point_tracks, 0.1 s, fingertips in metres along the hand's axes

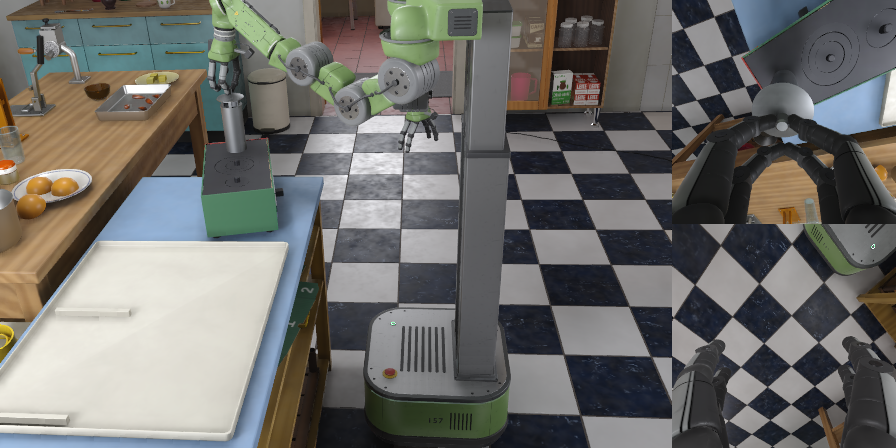R 302 -300 2608, 5 87 49, -77 35 -54, 126, tips 18 -74 147, 18 74 147, -18 74 147, -18 -74 147. L -324 -393 2056, -10 83 55, -38 48 -79, 8, tips 19 10 145, 18 -15 145, -18 -3 146, -18 6 146. Base. Camera 1756, -5 -87 -49
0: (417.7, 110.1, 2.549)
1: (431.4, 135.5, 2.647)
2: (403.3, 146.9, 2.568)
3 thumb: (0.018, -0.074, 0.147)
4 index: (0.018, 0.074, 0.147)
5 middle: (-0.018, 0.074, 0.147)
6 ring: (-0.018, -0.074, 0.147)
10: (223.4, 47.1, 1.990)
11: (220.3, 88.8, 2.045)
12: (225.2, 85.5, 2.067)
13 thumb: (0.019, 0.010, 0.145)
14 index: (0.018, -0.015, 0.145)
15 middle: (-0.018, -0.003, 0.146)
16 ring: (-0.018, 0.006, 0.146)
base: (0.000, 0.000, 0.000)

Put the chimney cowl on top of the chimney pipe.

0: (417.6, 110.0, 2.550)
1: (431.3, 135.5, 2.647)
2: (403.3, 146.9, 2.568)
10: (223.9, 53.1, 1.999)
11: (221.8, 94.1, 2.057)
12: (225.2, 91.8, 2.072)
13 thumb: (0.019, -0.013, 0.132)
14 index: (0.018, 0.020, 0.125)
15 middle: (-0.018, 0.030, 0.121)
16 ring: (-0.018, -0.027, 0.123)
